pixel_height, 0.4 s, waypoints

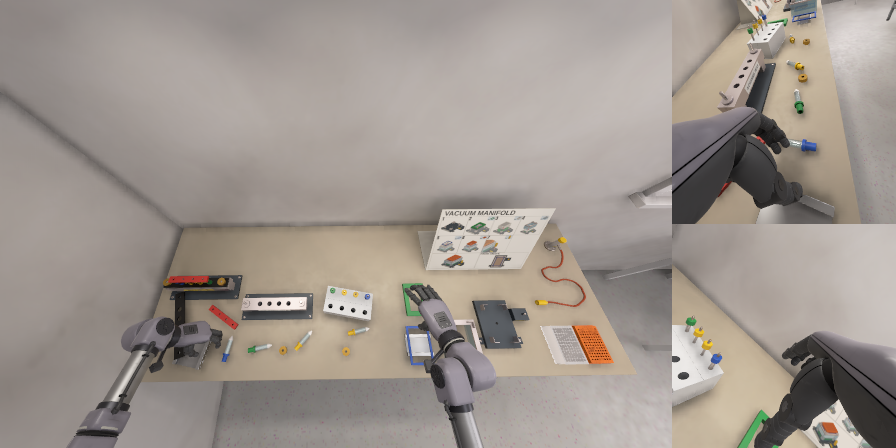R 255 759 100, -9 94 33, -25 -34 91, 96, tips 15 -12 123, 26 105 124, 5 106 125, -16 106 122, -40 102 103. L -452 895 -16, -7 92 -38, -84 -26 -48, 50, tips 14 -14 124, 23 -79 125, 5 -79 126, -11 -40 66, -27 -38 60. Base. Head 0 62. Camera 968, 0 88 47, 100 0 0

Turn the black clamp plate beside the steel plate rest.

R415307208500500500500t500500500 L200343074478456520501t500500500i500501500m500500500r500500500l500500500 B500500500
